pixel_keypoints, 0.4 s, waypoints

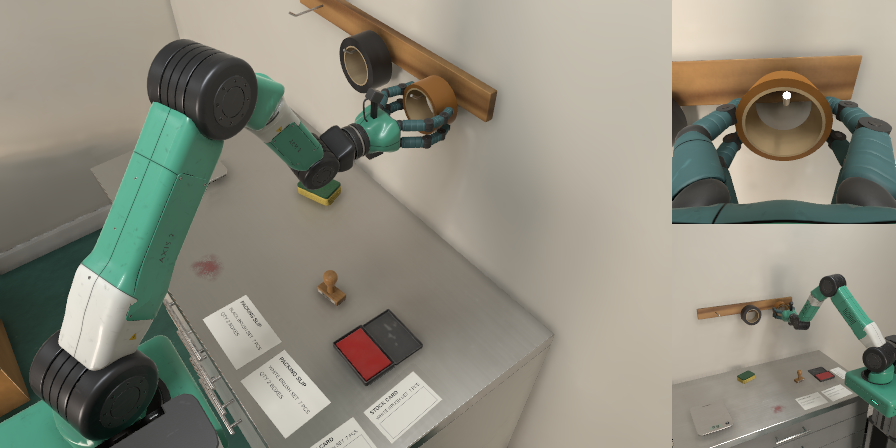R 166 -213 1049, 83 -43 36, 56 59 -58, 84, tips 19 -50 146, 18 50 147, -18 47 146, -18 -48 146. Camera 1002, -5 -68 -73

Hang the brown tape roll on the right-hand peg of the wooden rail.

R537365503573311499605346507t500503500i500495500m501495500r501505500
